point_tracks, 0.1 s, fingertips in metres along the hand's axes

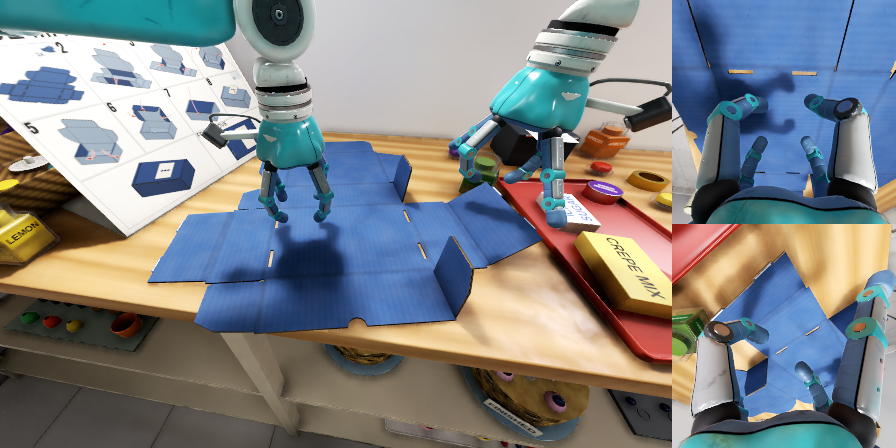R 204 -57 324, -12 76 63, -97 3 -23, 43, tips 0 -29 113, 94 0 111, 0 27 111, -94 0 111. L -54 -30 363, 1 76 65, -77 -41 49, 62, tips 0 38 123, 32 0 123, 0 -38 123, -39 0 124. Base. Head 0 41. Camera 273, 0 -75 -66
0: (551.4, 76.3, 0.248)
1: (508.5, 180.3, 0.331)
2: (469.4, 179.9, 0.316)
3 thumb: (0.000, -0.029, 0.113)
4 index: (0.094, 0.000, 0.111)
5 middle: (0.000, 0.027, 0.111)
6 ring: (-0.094, 0.000, 0.111)
10: (286.8, 119.5, 0.285)
11: (280.1, 193.4, 0.383)
12: (318.6, 213.9, 0.343)
13 thumb: (0.000, 0.038, 0.123)
14 index: (0.032, 0.000, 0.123)
15 middle: (0.000, -0.038, 0.123)
16 ring: (-0.039, 0.000, 0.124)
base: (0.000, 0.000, 0.000)
head: (0.000, 0.719)

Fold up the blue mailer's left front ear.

0: (534.0, 65.3, 0.247)
1: (498.0, 173.6, 0.327)
2: (455.3, 170.2, 0.320)
3 thumb: (0.000, -0.027, 0.112)
4 index: (0.097, 0.000, 0.108)
6 ring: (-0.097, 0.000, 0.108)
10: (262.7, 94.6, 0.255)
11: (261.5, 183.9, 0.350)
12: (306.2, 200.7, 0.314)
13 thumb: (0.000, 0.037, 0.123)
14 index: (0.037, 0.000, 0.123)
16 ring: (-0.038, 0.000, 0.123)
